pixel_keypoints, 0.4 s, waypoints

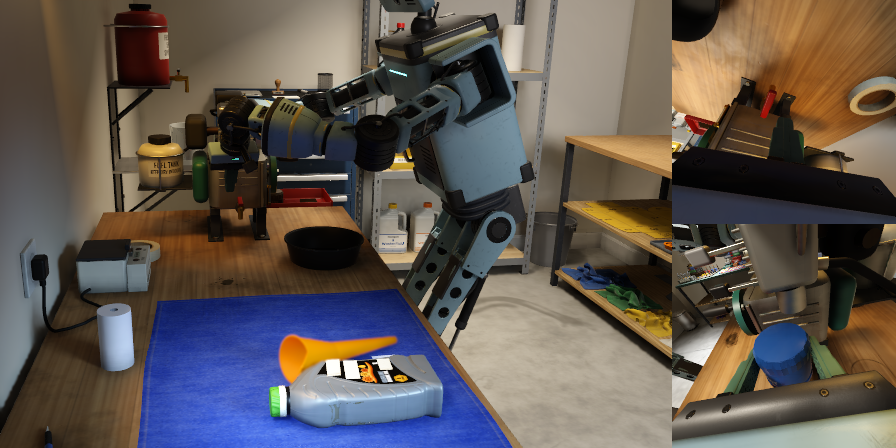R -288 -195 2035, 23 60 -77, -97 5 -25, 63. L -256 -92 1689, -19 69 70, -94 8 -34, 0. Base. Camera 1353, 2 -96 -29

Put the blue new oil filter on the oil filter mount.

R397370490414400489388401491 L398385500 B500500500
